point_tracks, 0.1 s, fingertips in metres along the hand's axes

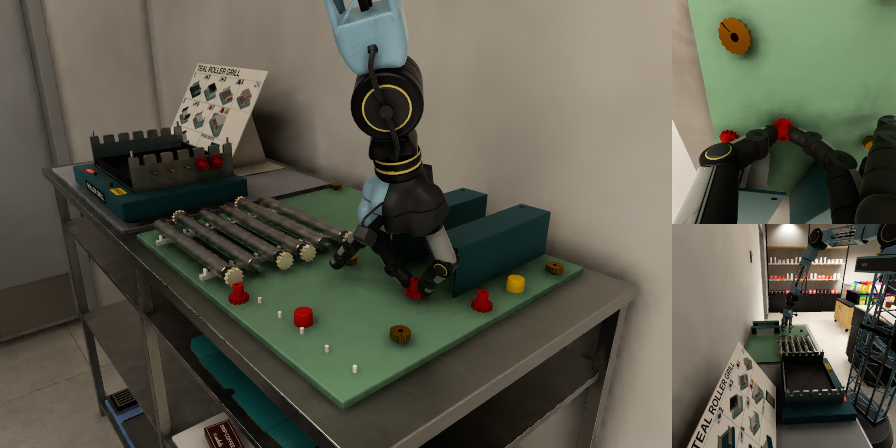R 113 77 750, 19 81 55, -76 -23 61, 11, tips 0 -19 176, 30 120 161, 0 15 178, -30 119 162. Base. Camera 384, 0 -93 -36
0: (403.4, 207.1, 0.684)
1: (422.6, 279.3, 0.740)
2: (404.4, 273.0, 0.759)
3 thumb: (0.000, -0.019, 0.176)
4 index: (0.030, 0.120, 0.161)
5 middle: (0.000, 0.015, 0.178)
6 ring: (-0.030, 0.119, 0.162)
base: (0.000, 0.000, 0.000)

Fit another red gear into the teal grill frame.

0: (396.8, 190.0, 0.683)
1: (411.1, 261.7, 0.745)
2: (399.7, 257.3, 0.758)
3 thumb: (0.000, -0.013, 0.174)
4 index: (0.030, 0.111, 0.168)
5 middle: (0.000, 0.005, 0.174)
6 ring: (-0.030, 0.112, 0.168)
